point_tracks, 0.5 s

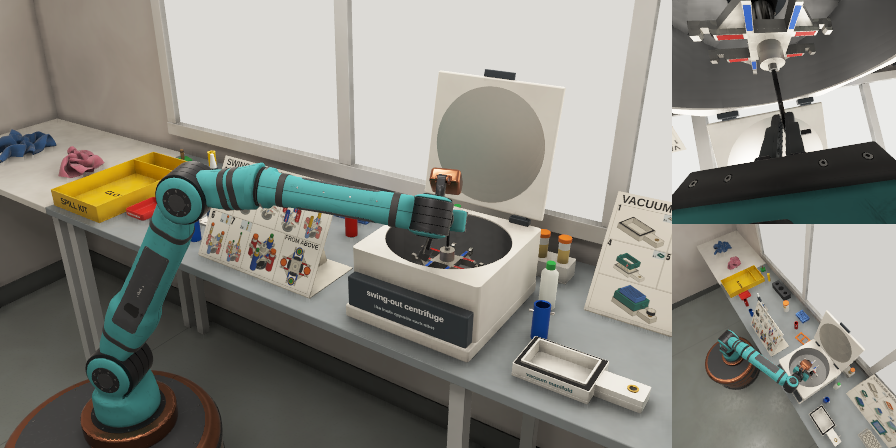R 265 -7 1637, 31 4 95, -94 -12 31, 6. Base. Camera 1773, -3 -90 -44
0: (438.2, 217.5, 1.523)
1: (452.2, 220.5, 1.633)
2: (441.2, 219.2, 1.641)
base: (0.000, 0.000, 0.000)

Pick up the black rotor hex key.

0: (438.3, 219.0, 1.524)
1: (450.9, 221.8, 1.635)
2: (442.5, 220.7, 1.641)
